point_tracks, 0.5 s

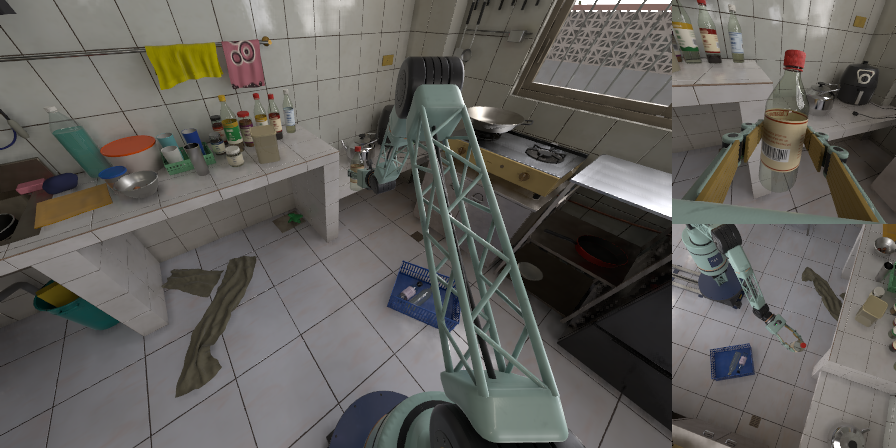R 124 -293 1268, -23 -34 91, 97 -11 20, 77. Base. Head -4 44. Camera 1450, 0 -72 -69
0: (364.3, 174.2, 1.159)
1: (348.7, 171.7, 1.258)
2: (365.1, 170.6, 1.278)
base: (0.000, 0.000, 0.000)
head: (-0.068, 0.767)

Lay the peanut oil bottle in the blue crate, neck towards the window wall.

0: (386.8, 188.0, 1.204)
1: (373.8, 187.8, 1.321)
2: (389.1, 188.9, 1.325)
